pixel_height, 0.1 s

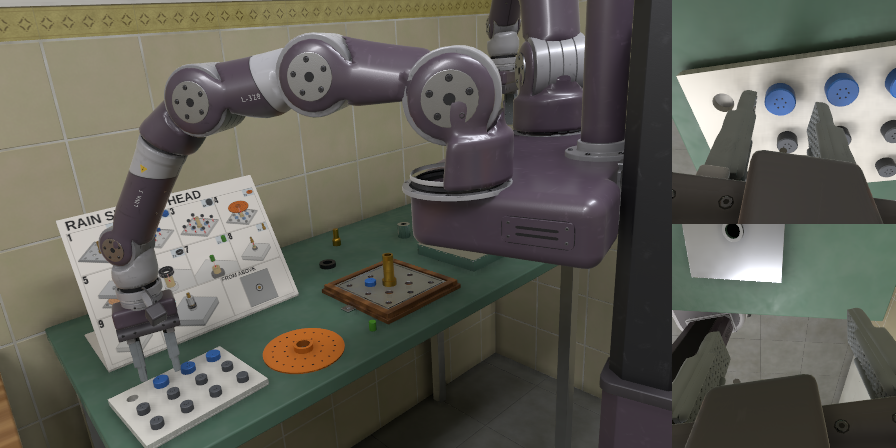R 386 194 1275, -1 100 0, 61 0 79, 94. L -343 464 757, 2 100 0, 92 -2 40, 42. Base. Camera 510, -3 31 95, 100 10 0

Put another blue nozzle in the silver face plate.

R502122316 L157368042499501501500 B500500500
